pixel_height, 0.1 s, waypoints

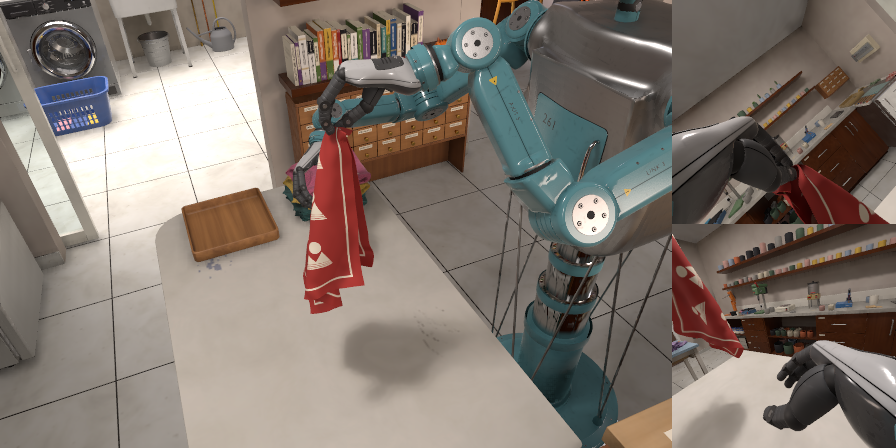R -75 667 962, 34 63 -70, -87 -6 -48, 39, tips 15 20 125, 22 74 125, 4 74 125. L -28 357 705, -57 82 -4, 81 57 15, 0, tips 15 -41 124, 16 -56 125, 3 -53 124. Base. Camera 899, -4 61 79, 100 7 0

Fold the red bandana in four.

R322198232500500500499t500500500i500500500m500500500 L333124541501500500500t505473487i503518493m501507497 B500500500
